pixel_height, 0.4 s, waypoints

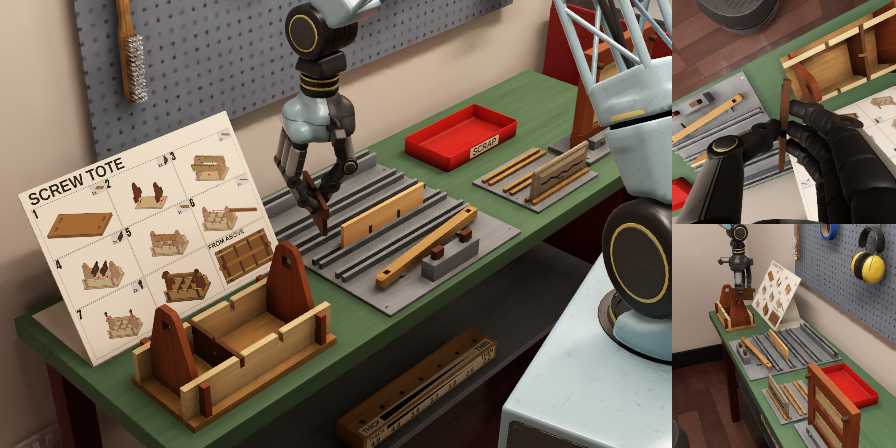R -35 824 1396, -5 100 -3, -95 -5 -30, 0, tips 0 -13 175, 30 12 178, 0 11 178, -30 11 178. Camera 1043, 0 54 84, 100 0 0

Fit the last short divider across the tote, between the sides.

R263211232500457503499t500524488i500487495m500488494r500487495
